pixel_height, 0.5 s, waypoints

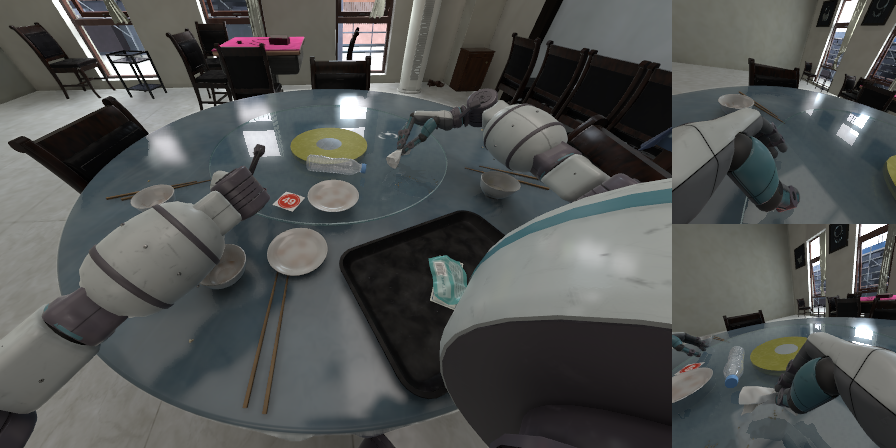R 234 382 752, -59 73 -34, -67 -22 71, 0, tips 21 48 154, 30 63 155, 7 61 154. L -262 418 556, 14 70 70, 97 4 -24, 62, tips 21 -17 154, 30 -99 155, 6 -99 154. Camera 480, 0 71 70, 100 0 0

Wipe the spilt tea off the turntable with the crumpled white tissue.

R403162064t504535485i499476489m500491495 L248190056499500498501t500500500i500500500m498499501
